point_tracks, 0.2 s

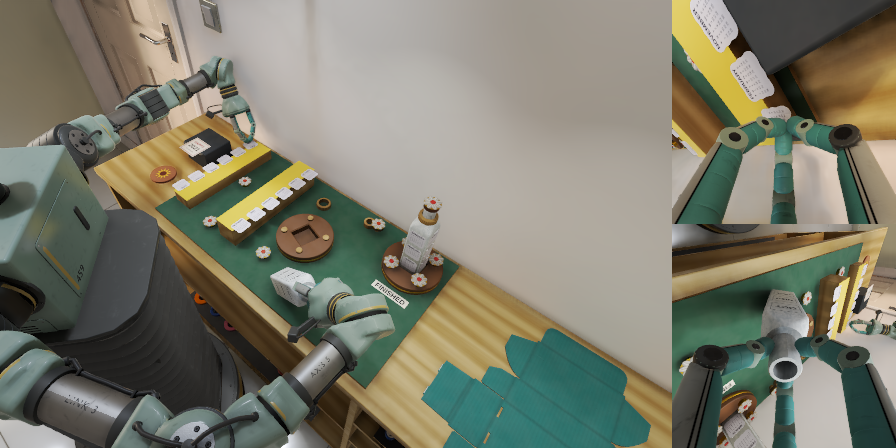R -52 149 802, -41 0 91, -2 -100 -1, 23, tips 0 -19 146, 17 11 146, -17 11 146. L -320 -306 1357, 27 88 39, -68 -11 72, 1, tips 0 11 146, 6 -2 146, -7 -5 147. Base. Camera 898, 4 -66 -75
0: (333.6, 304.4, 0.692)
1: (310.7, 303.4, 0.802)
2: (310.3, 283.2, 0.802)
3: (0.000, -0.019, 0.146)
4: (0.017, 0.011, 0.146)
5: (-0.017, 0.011, 0.146)
10: (233.1, 104.2, 1.310)
11: (244.3, 137.8, 1.365)
12: (247.3, 137.5, 1.349)
13: (0.000, 0.011, 0.146)
14: (0.006, -0.002, 0.146)
15: (-0.007, -0.005, 0.147)
base: (0.000, 0.000, 0.000)

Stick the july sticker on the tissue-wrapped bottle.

0: (333.3, 304.4, 0.692)
1: (310.3, 299.8, 0.802)
2: (310.0, 286.7, 0.802)
3: (0.001, 0.000, 0.136)
4: (-0.006, -0.003, 0.131)
5: (0.011, -0.004, 0.128)
10: (232.2, 99.4, 1.289)
11: (243.8, 133.9, 1.341)
12: (246.7, 133.5, 1.326)
13: (0.000, 0.009, 0.145)
14: (0.002, -0.001, 0.144)
15: (-0.001, -0.001, 0.144)
